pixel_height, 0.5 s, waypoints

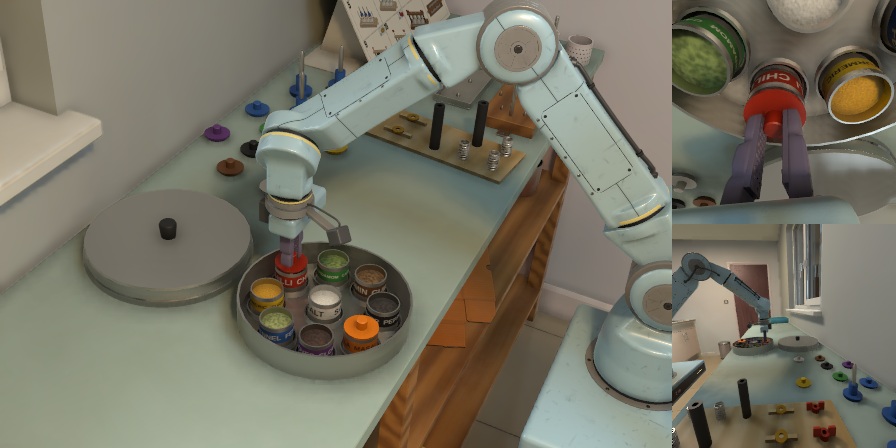R -26 856 1076, 1 100 0, -45 0 -90, 14. Camera 920, 3 59 80, 100 -5 0

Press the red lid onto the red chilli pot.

R288265046500500500486
